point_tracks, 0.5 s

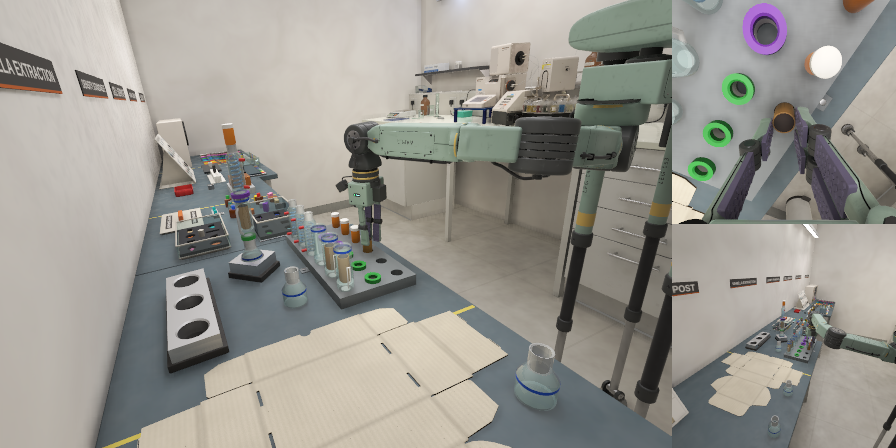R 84 31 883, 8 93 36, 59 -33 73, 24. Base. Camera 1200, -8 -93 -36
0: (365.5, 189.5, 0.840)
1: (363.4, 238.1, 0.867)
2: (372.4, 232.0, 0.899)
base: (0.000, 0.000, 0.000)

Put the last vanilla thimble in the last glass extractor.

0: (363.6, 169.6, 0.821)
1: (361.8, 219.8, 0.849)
2: (370.4, 214.5, 0.879)
